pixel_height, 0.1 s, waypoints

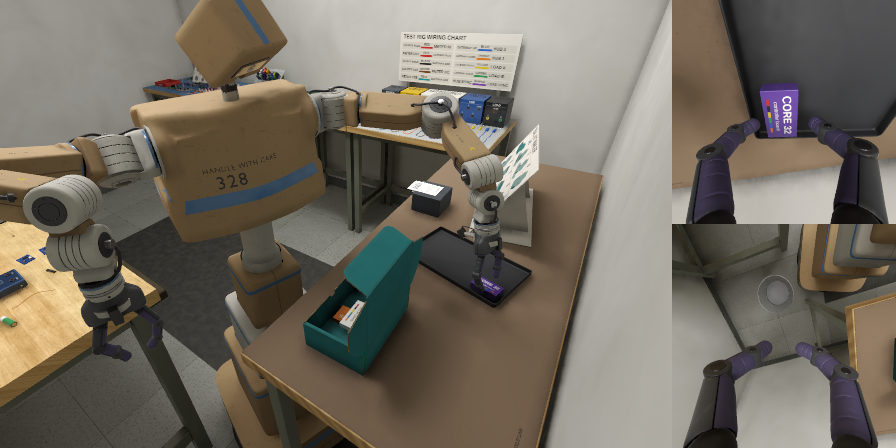R -394 542 426, 0 100 0, 83 0 56, 27, tips 0 -22 146, 0 21 147. L 385 677 723, 16 97 -18, 76 0 65, 57, tips 0 37 146, 0 -37 147. Base. Camera 719, -2 55 83, 100 5 0

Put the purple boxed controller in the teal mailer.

R137347176500500500499t500500500i500500500 L488282024500499500501t500500500i500499500 B500500500
